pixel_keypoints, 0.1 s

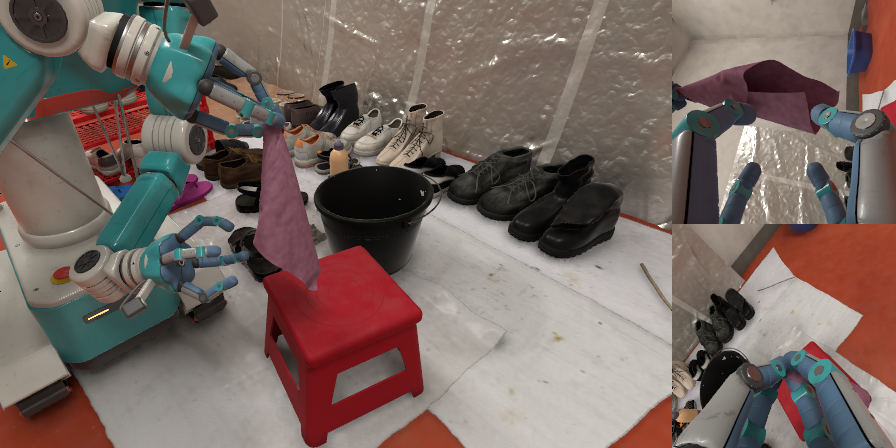R -73 -119 464, 84 33 43, -46 86 21, 0, tips 0 -2 124, 8 0 125, 0 9 126, -9 0 127. L -153 43 587, 96 -16 -25, 12 97 -19, 62, tips 0 37 123, 38 0 123, 0 -38 123, -38 0 123. Camera 740, -2 -83 -56

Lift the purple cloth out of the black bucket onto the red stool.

R325258500t500514492i478500486m500476485r525500484 L320561500393589499390500501t500500500i500500500m500500500r500500500
